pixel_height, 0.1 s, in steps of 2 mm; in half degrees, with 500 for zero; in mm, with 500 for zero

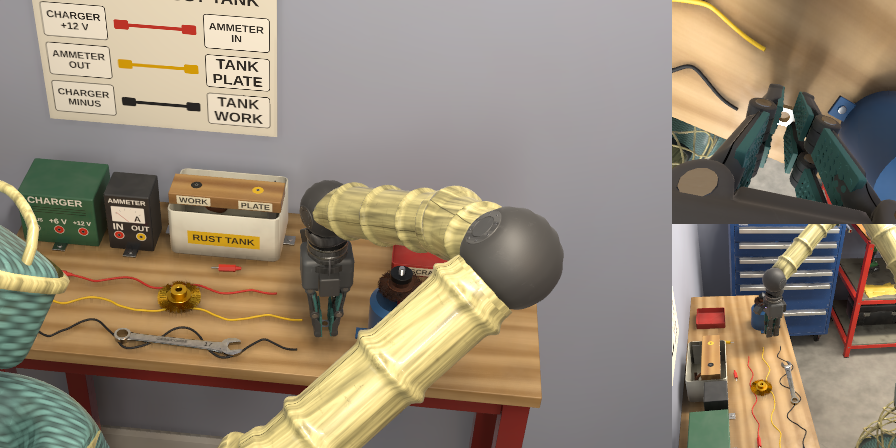R 21 1279 1327, 0 100 0, 99 0 11, 13. Camera 2111, 2 63 78, 100 -3 0

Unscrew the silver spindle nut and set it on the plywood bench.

R323328404501522501487
